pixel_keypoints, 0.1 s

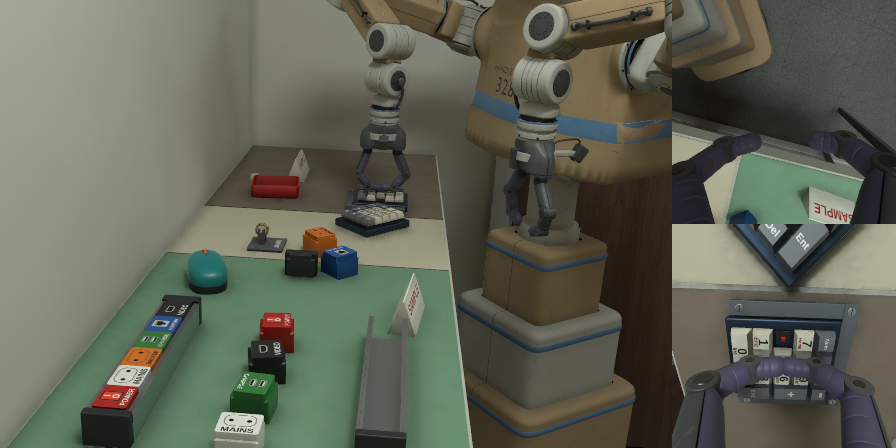R 91 -64 1686, -3 95 32, -100 -6 8, 0, tips 0 -7 128, 0 4 128. L 296 10 1283, -4 95 32, 25 32 -91, 39, tips 0 29 130, 0 -27 131. Base. Camera 1355, 4 -95 -32

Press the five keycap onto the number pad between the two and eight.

R545348496551435495534433496t500489502i500512502 L695396500694516502679499498t500500500i500500500 B500500500
